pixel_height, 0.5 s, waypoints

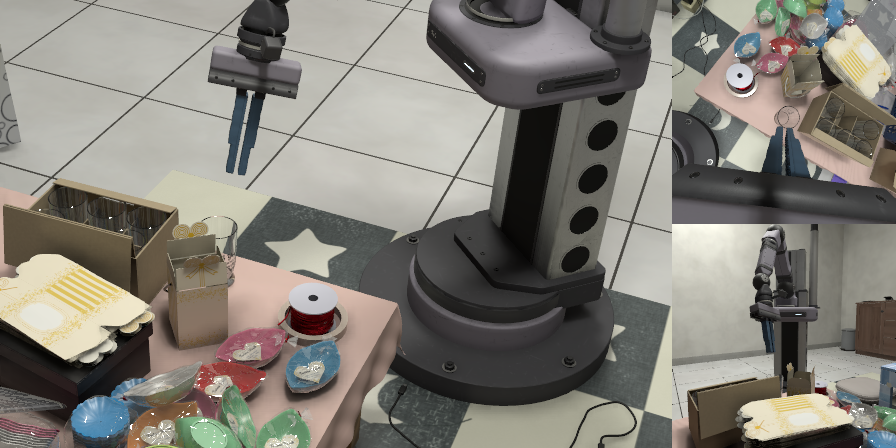R -102 902 1403, -16 94 -30, -98 -17 -1, 6. Camera 1091, 3 58 81, 100 -5 0

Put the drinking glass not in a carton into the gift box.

R223186163483543482502
